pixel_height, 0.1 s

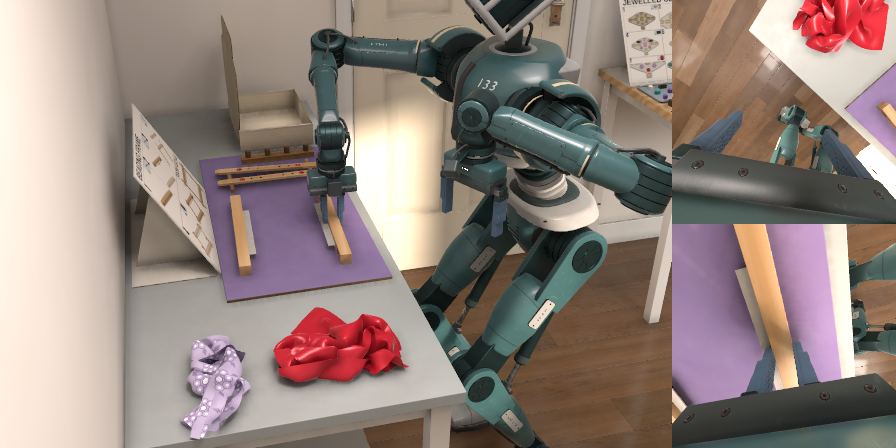R -29 934 1686, 0 100 0, 98 0 18, 25. L 232 724 1295, 1 100 0, -64 0 76, 110. Base. Camera 971, -1 49 87, 100 2 0

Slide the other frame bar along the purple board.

R332216037500500500512 L471216247
